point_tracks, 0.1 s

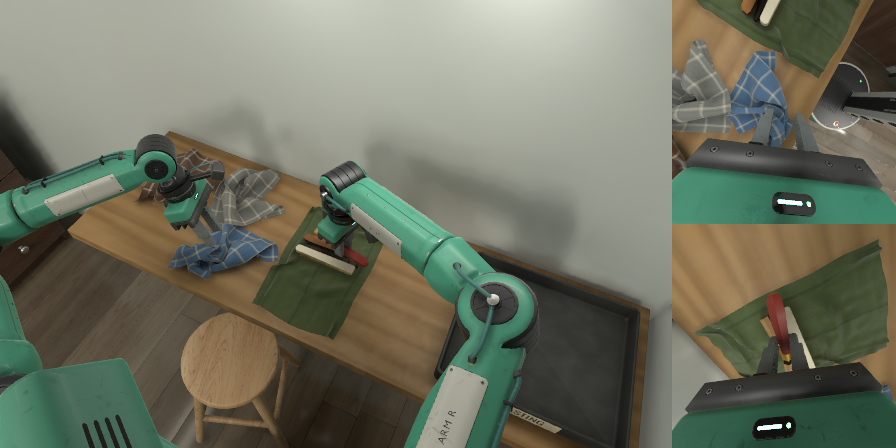R 17 51 1021, 1 59 80, -66 61 -44, 17. L -266 20 988, 31 68 67, -13 72 -68, 31. Base. Camera 927, 0 -60 -80
0: (342.7, 212.7, 0.925)
1: (347.8, 240.6, 1.029)
2: (337.0, 251.2, 1.013)
10: (181.3, 192.0, 0.908)
11: (207.5, 241.4, 0.970)
12: (214.8, 223.7, 1.005)
base: (0.000, 0.000, 0.000)

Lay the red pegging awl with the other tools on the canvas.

0: (336.6, 207.7, 0.938)
1: (340.4, 235.8, 1.042)
2: (332.5, 245.8, 1.026)
10: (181.3, 192.0, 0.908)
11: (207.5, 241.4, 0.970)
12: (214.8, 223.8, 1.005)
